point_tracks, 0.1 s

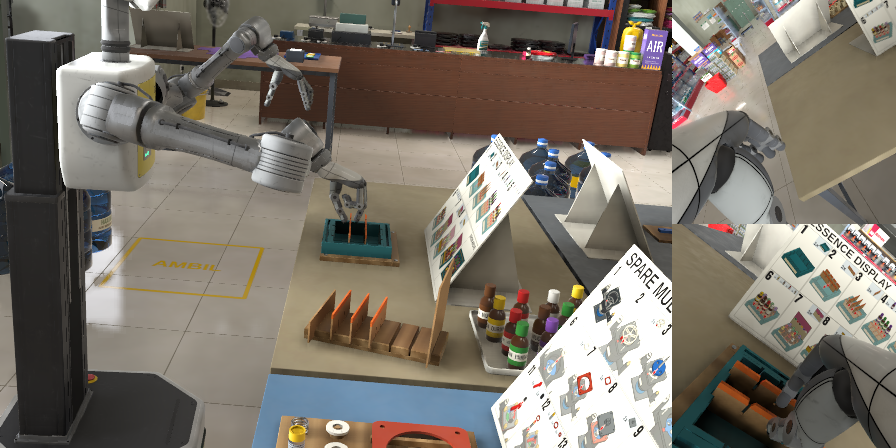R 36 -19 1872, 7 95 30, 100 -5 -8, 5, tips 16 35 134, 17 66 135, 7 47 78, -11 43 71. L -147 -362 2315, -8 95 32, -100 -6 -8, 104, tips 9 10 133, 25 -112 135, 7 -113 135, -11 -113 131. Base. Camera 655, 7 -94 -32
0: (346.4, 167.5, 1.835)
1: (344.6, 215.5, 1.872)
2: (354.8, 215.0, 1.871)
3: (0.016, 0.035, 0.134)
4: (0.017, 0.066, 0.135)
5: (0.007, 0.047, 0.078)
6: (-0.011, 0.043, 0.071)
10: (288.6, 63.0, 2.277)
11: (265.7, 101.8, 2.311)
12: (306.7, 104.6, 2.320)
13: (0.009, 0.010, 0.133)
14: (0.025, -0.112, 0.135)
15: (0.007, -0.113, 0.135)
16: (-0.011, -0.113, 0.131)
base: (0.000, 0.000, 0.000)

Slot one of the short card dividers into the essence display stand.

0: (348.4, 157.8, 1.806)
1: (346.6, 206.9, 1.843)
2: (356.7, 206.4, 1.841)
4: (0.016, 0.065, 0.135)
5: (0.007, 0.047, 0.080)
10: (288.5, 62.8, 2.277)
11: (265.7, 101.7, 2.311)
12: (306.7, 104.4, 2.320)
